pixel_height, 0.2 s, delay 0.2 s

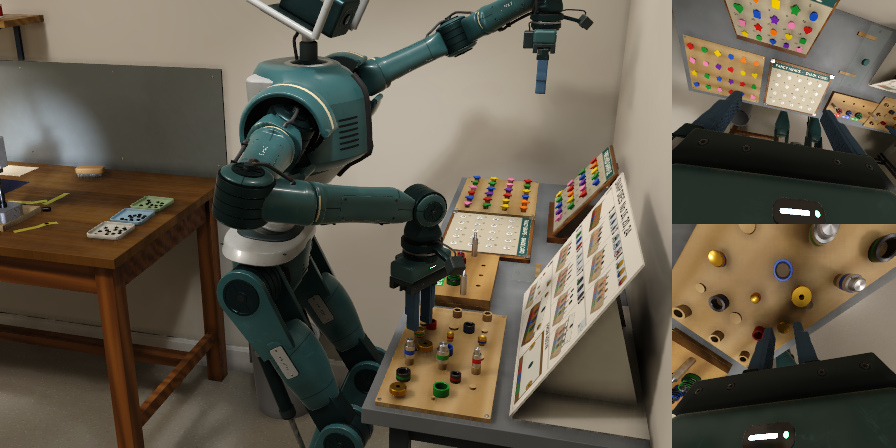R 139 621 1164, 0 100 0, -69 0 -72, 27. L 455 312 1693, 0 100 0, -26 0 -97, 110. Base. Camera 655, 0 36 93, 100 1 0

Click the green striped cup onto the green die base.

R418324023 B500500500
